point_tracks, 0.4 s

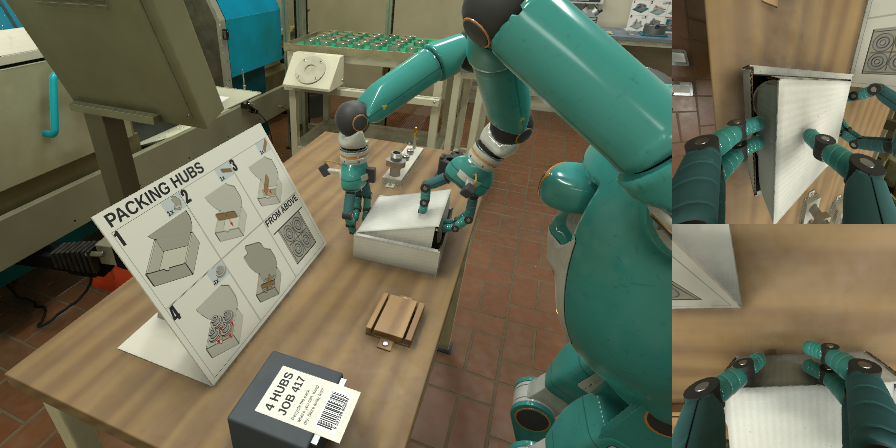R 46 -7 998, 5 87 49, 36 -47 81, 40, tips 0 -29 145, 12 28 147, -12 28 147. L 209 -17 915, -43 68 59, -83 -55 3, 41, tips 0 29 145, 12 -29 146, -12 -29 147. Base. Camera 1422, 1 -85 -52
0: (353.7, 170.9, 0.939)
1: (351.1, 226.4, 0.974)
2: (359.6, 214.0, 1.022)
3: (0.000, -0.029, 0.145)
4: (0.012, 0.028, 0.147)
5: (-0.012, 0.028, 0.147)
10: (470.8, 171.6, 0.844)
11: (422.9, 206.6, 0.916)
12: (447.5, 222.9, 0.915)
13: (0.000, 0.029, 0.145)
14: (0.012, -0.029, 0.146)
15: (-0.012, -0.029, 0.147)
base: (0.000, 0.000, 0.000)

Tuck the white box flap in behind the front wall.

0: (353.7, 170.8, 0.940)
1: (351.2, 226.3, 0.974)
2: (359.6, 214.0, 1.022)
5: (-0.012, 0.028, 0.146)
10: (469.7, 177.9, 0.851)
11: (425.4, 214.2, 0.923)
12: (443.4, 226.2, 0.921)
13: (0.000, 0.024, 0.144)
14: (0.012, -0.024, 0.145)
15: (-0.012, -0.025, 0.146)
